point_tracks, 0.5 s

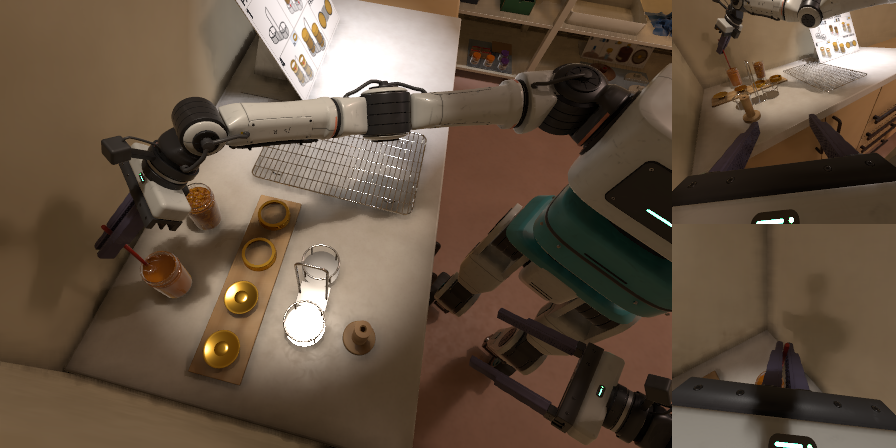R -362 37 557, -69 65 32, -53 -75 39, 6. L 264 195 595, -73 -36 58, 64 -66 40, 92. Base. Camera 1621, 4 -48 -88
0: (146.0, 195.2, 0.519)
1: (109.0, 252.8, 0.552)
2: (104.4, 239.9, 0.562)
10: (570.5, 382.1, 0.525)
11: (505.6, 313.0, 0.617)
12: (475.2, 365.4, 0.573)
base: (0.000, 0.000, 0.000)

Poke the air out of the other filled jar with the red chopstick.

0: (152.2, 212.3, 0.507)
1: (113.3, 268.4, 0.541)
2: (109.7, 257.9, 0.549)
10: (570.5, 382.2, 0.525)
11: (505.6, 313.1, 0.617)
12: (475.2, 365.5, 0.573)
